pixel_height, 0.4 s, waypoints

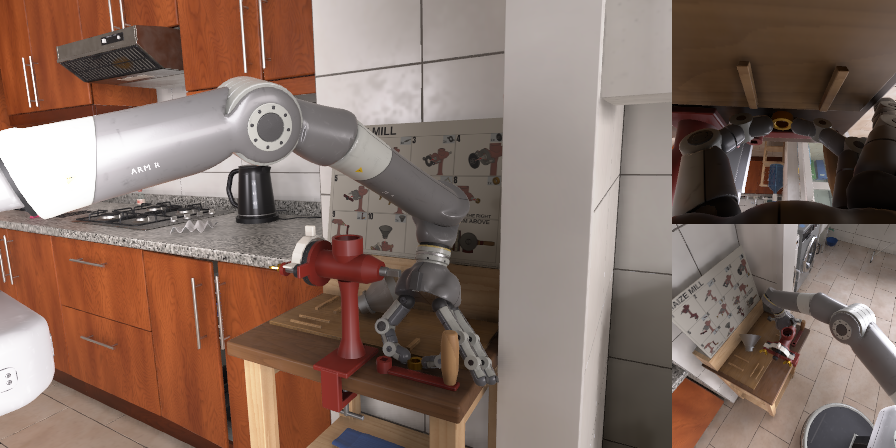R 122 384 753, -22 91 -34, 84 0 -55, 21, tips 0 -26 157, 30 118 163, 0 19 159, -30 117 163. Base. Camera 389, -1 18 98, 100 4 0

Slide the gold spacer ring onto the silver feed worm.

R415364005500500500486t500505498i500491506m500493497r500487509 B500500500
